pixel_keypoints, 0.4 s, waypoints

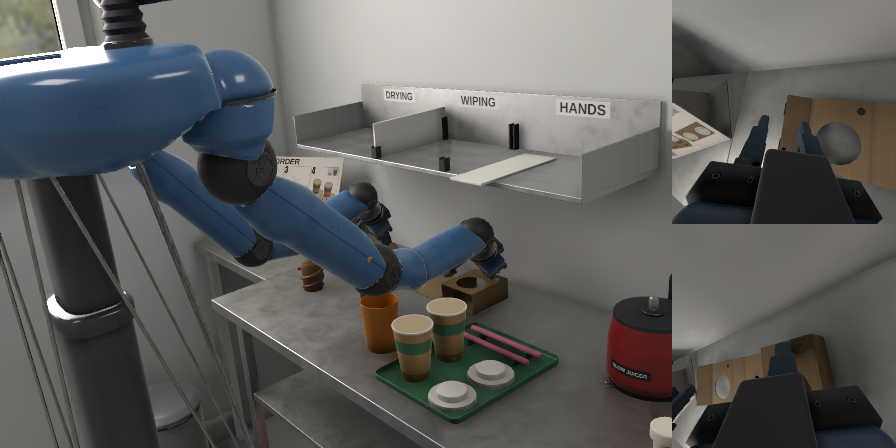R 370 112 1624, 32 40 86, 57 64 -51, 0. L 124 33 1861, 26 45 85, 57 65 -51, 42. Base. Camera 724, -10 -94 -31

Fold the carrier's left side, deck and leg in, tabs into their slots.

R645543500647564501655576499 L515476527541518514527504519 B500500500
